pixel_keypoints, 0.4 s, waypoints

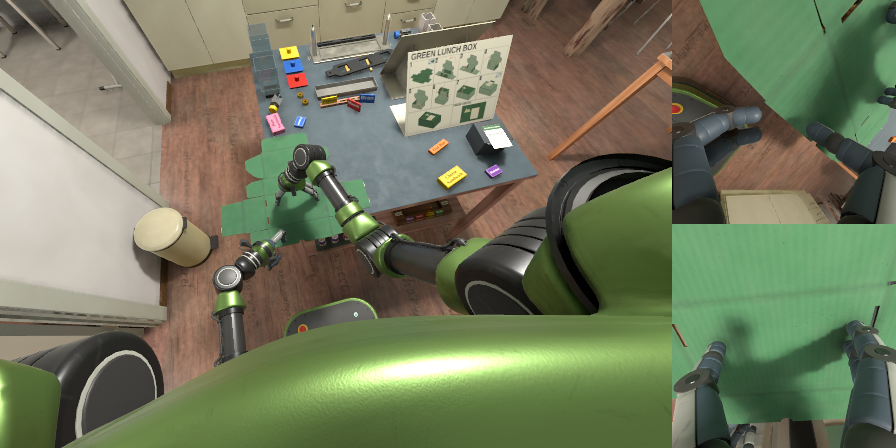R -146 -92 924, 0 40 92, 98 -20 9, 126, tips 0 -75 145, 12 75 146, -12 75 146. L -191 83 864, 29 -6 96, 46 -86 -19, 43, tips 0 31 129, 12 -30 131, -12 -29 130. Base. Camera 821, 0 -41 -91

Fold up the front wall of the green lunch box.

R456436507443469507478458506t500502501i500496502m500495502 L425521469453500465443527474t500500500i500500500m500500500 B500500500
